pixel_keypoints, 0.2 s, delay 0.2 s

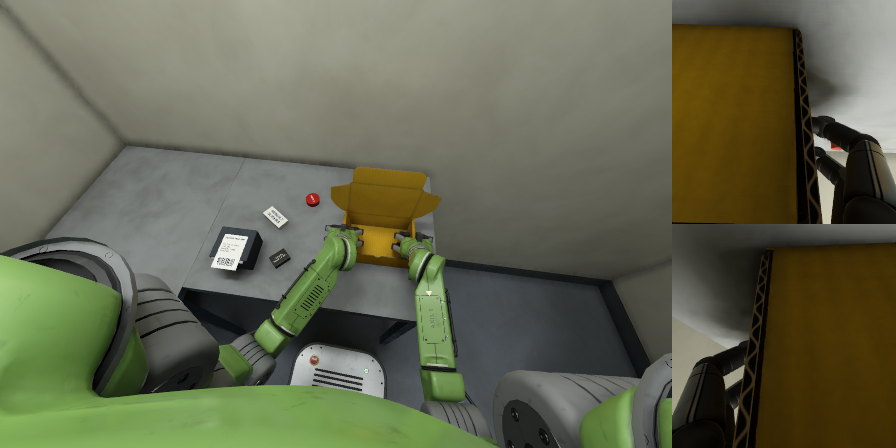R 252 52 825, 13 -22 97, -99 -11 11, 10, tips 18 -11 130, 18 15 128, -18 11 130, -18 -12 129. L 29 30 835, 9 -17 98, -99 -11 8, 24, tips 18 17 131, 18 -24 131, -18 -17 131, -18 14 131. Base. Head 10 58. Camera 750, 0 -53 -85

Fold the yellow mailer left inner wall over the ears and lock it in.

R578543515575525512569523511t500503499i500500500m500496498r500501499 L504523500501510499512511500t500494500i500501500m500500499r500502500 B500500500 E499500
